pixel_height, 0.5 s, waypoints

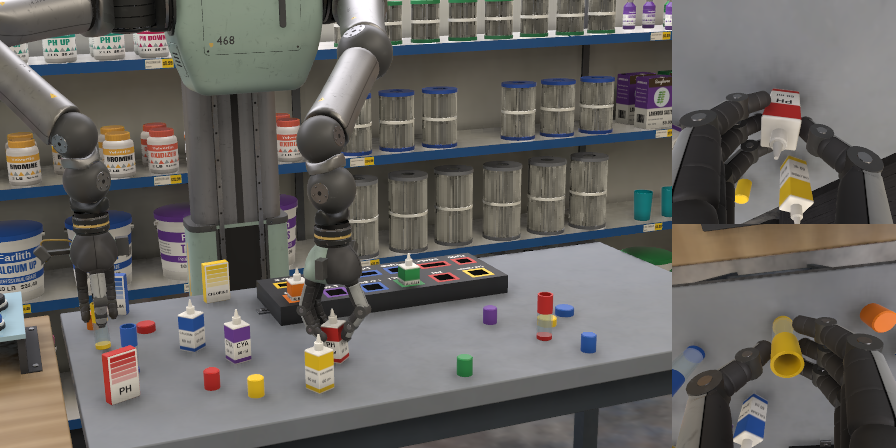R -416 547 1532, 1 100 -1, -31 1 95, 21, tips 0 -19 144, 23 17 146, 0 20 146, -23 16 146. L -16 555 1449, 0 100 -1, 91 0 -42, 25, tips 0 19 143, 23 -21 146, 0 -24 147, -23 -12 144. Base. Camera 608, -1 25 97, 100 3 0

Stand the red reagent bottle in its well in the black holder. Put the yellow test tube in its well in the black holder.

R098276128502500500482t500520493i500487497m500481494r500488497 L334315078501502500485t500491497i500507498m500516495r500501500 B499500500
